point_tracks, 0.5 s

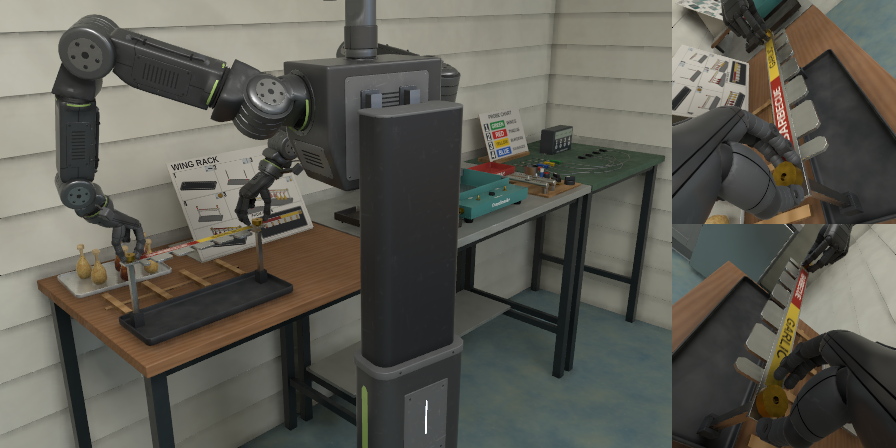R -202 -12 1605, 1 94 33, -84 19 -51, 36, tips 13 15 104, 20 64 105, 5 64 105, -8 34 56, -18 33 50. L -447 69 1384, 2 95 32, -55 28 -79, 17, tips 10 -24 104, 21 -52 105, 5 -57 106, -9 -36 47, -18 -35 43. Base. Camera 1534, -2 -95 -32
0: (252.4, 171.8, 1.565)
1: (264.9, 216.0, 1.619)
2: (244.7, 220.1, 1.590)
3: (0.013, 0.015, 0.104)
4: (0.020, 0.064, 0.105)
5: (0.005, 0.064, 0.105)
6: (-0.008, 0.034, 0.056)
7: (-0.018, 0.033, 0.050)
10: (121.9, 201.7, 1.345)
11: (122.0, 257.4, 1.369)
12: (135.8, 251.9, 1.398)
13: (0.010, -0.024, 0.104)
14: (0.021, -0.052, 0.105)
15: (0.005, -0.057, 0.106)
16: (-0.009, -0.036, 0.047)
17: (-0.018, -0.035, 0.043)
base: (0.000, 0.000, 0.000)

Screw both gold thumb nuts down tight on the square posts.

0: (253.6, 171.6, 1.566)
1: (264.3, 215.3, 1.625)
2: (248.5, 220.9, 1.583)
3: (0.014, 0.014, 0.105)
7: (-0.017, 0.033, 0.050)
10: (122.1, 201.4, 1.347)
11: (124.8, 256.0, 1.376)
12: (133.1, 252.7, 1.394)
13: (0.009, -0.048, 0.095)
14: (0.019, -0.046, 0.103)
15: (0.005, -0.041, 0.099)
